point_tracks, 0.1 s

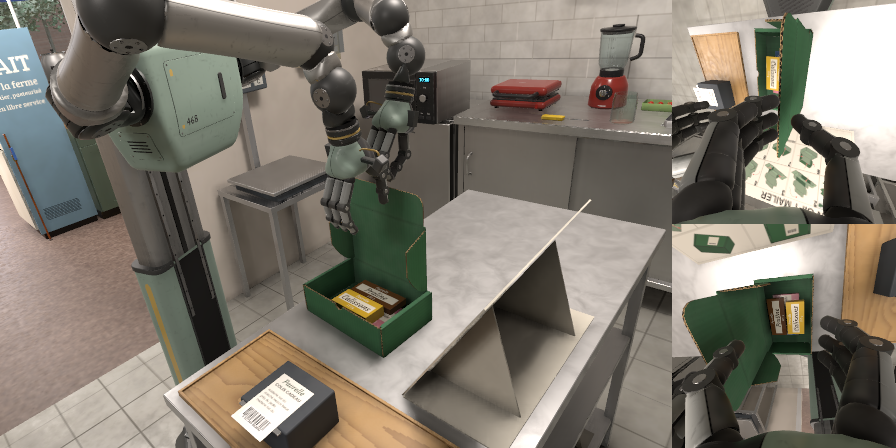R 51 -26 860, 24 83 50, -72 50 -49, 87, tips 0 -57 145, 23 49 147, 0 48 147, -23 49 147. L 108 -112 958, -13 96 25, 75 -7 66, 14, tips 0 17 144, 23 -14 146, 0 -14 147, -23 -13 146. Base. Camera 1516, -11 -89 -44
0: (347.8, 152.2, 0.801)
1: (380.7, 196.3, 0.887)
2: (341.9, 223.3, 0.834)
3: (0.000, -0.057, 0.145)
4: (0.023, 0.049, 0.147)
5: (0.000, 0.048, 0.147)
6: (-0.023, 0.049, 0.147)
10: (395.4, 113.1, 0.927)
11: (391.2, 170.7, 0.969)
12: (380.5, 170.6, 0.947)
13: (0.000, 0.017, 0.144)
14: (0.023, -0.014, 0.146)
15: (0.000, -0.014, 0.147)
16: (-0.023, -0.013, 0.146)
base: (0.000, 0.000, 0.000)

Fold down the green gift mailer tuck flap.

0: (340.2, 138.5, 0.800)
1: (371.8, 183.2, 0.885)
2: (339.8, 206.9, 0.844)
3: (0.000, -0.049, 0.145)
4: (0.023, 0.037, 0.147)
5: (0.000, 0.036, 0.147)
6: (-0.023, 0.037, 0.147)
10: (414.7, 109.2, 0.962)
11: (408.4, 166.1, 1.002)
12: (391.5, 162.1, 0.961)
13: (0.000, 0.031, 0.145)
14: (0.023, -0.027, 0.147)
15: (0.000, -0.028, 0.147)
16: (-0.023, -0.027, 0.147)
